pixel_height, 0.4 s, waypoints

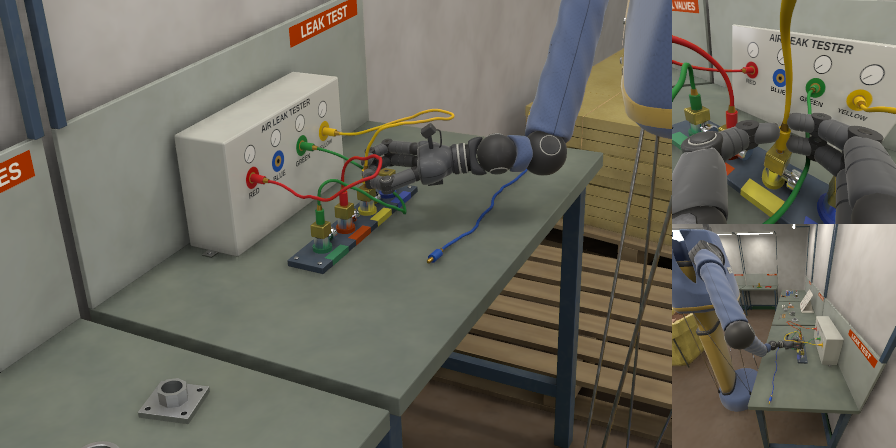R 5 748 1758, -99 12 11, 9 -13 99, 7, tips 0 -16 158, 15 13 160, -15 14 160. Base. Camera 852, -3 44 90, 100 7 0

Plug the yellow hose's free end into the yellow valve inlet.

R363171102500500500493t500511493i500491494m500491495 B500500500
